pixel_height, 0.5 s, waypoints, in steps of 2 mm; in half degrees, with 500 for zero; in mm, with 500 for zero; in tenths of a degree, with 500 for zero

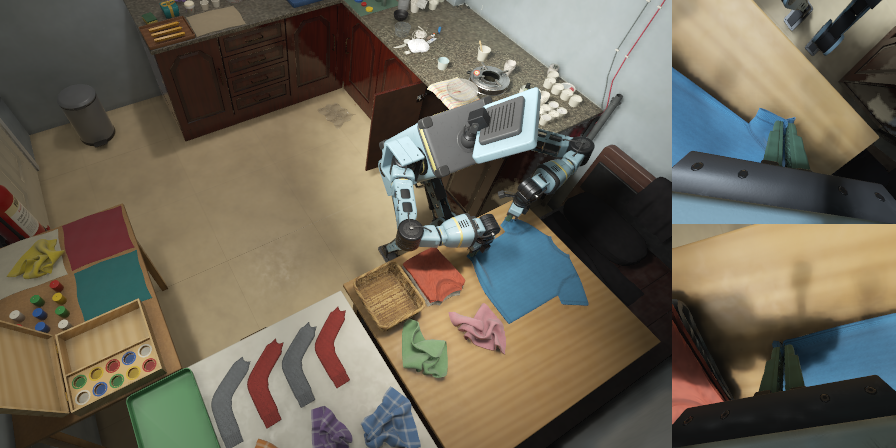R 617 1557 924, 1 100 1, 87 -1 49, 5. L 802 1538 1096, -3 100 4, 52 -1 85, 6. Base. Camera 2361, 2 83 56, 100 -3 0

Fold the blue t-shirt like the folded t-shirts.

R468244406500500501502 L505209422500501500502 B500500500
